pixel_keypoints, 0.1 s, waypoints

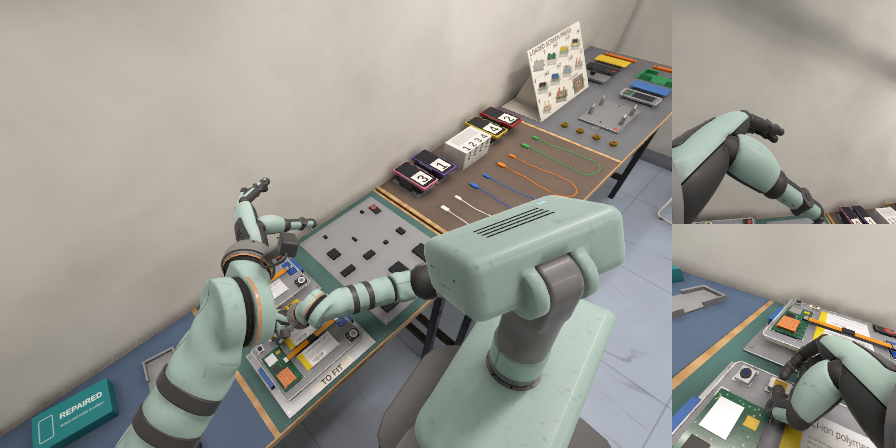R -171 304 986, -32 87 37, -63 -49 60, 3, tips 15 27 90, 16 48 92, 6 37 55. L -74 -30 553, 57 -33 75, 74 60 -30, 81, tips 13 10 103, 18 -89 104, 3 -89 105. Base. Camera 942, -7 -68 -73

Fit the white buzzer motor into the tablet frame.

R447616503436672505434667500t500504498i500496498m500500500 L386509500474498500427440500 B500500500
